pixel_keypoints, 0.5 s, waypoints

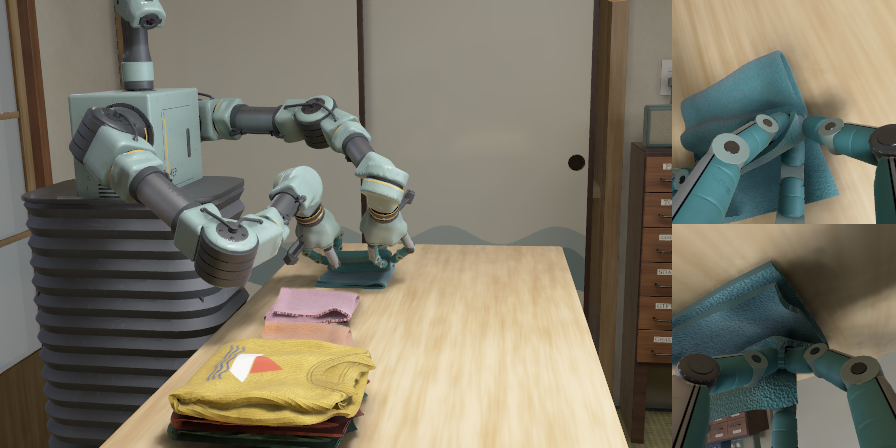R -9 77 1732, 27 62 74, -40 -63 67, 3, tips 0 -11 143, 8 4 143, -7 5 143. L 99 70 1714, 3 62 78, 99 10 -12, 14, tips 0 24 144, 10 4 149, -9 3 149. Base. Camera 1290, -3 -98 -20

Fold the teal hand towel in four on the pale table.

R478502498496556499493549497t500503498i494497495m506496495 L547496499555550499537548499t500493498i483500488m516501488 B500500500
